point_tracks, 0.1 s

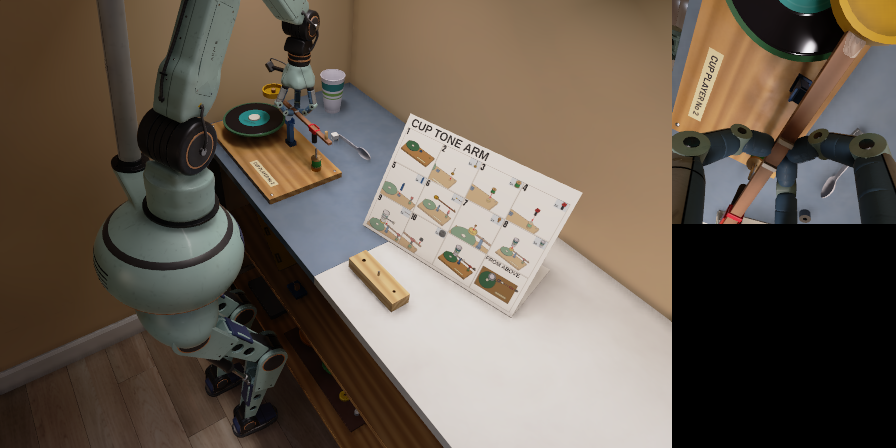R -110 -308 1427, -9 77 63, 84 -28 46, 8, tips 0 -18 133, 9 6 130, -5 5 131. Base. Camera 1716, 3 -73 -69
0: (297.5, 72.2, 1.351)
1: (291.3, 114.0, 1.421)
2: (299.9, 112.2, 1.434)
3: (0.000, -0.018, 0.133)
4: (0.009, 0.006, 0.130)
5: (-0.005, 0.005, 0.131)
base: (0.000, 0.000, 0.000)

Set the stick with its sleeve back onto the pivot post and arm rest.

0: (297.8, 72.9, 1.353)
1: (292.8, 114.3, 1.424)
2: (299.0, 113.0, 1.433)
3: (0.000, -0.012, 0.129)
4: (0.007, 0.004, 0.128)
5: (-0.002, -0.001, 0.127)
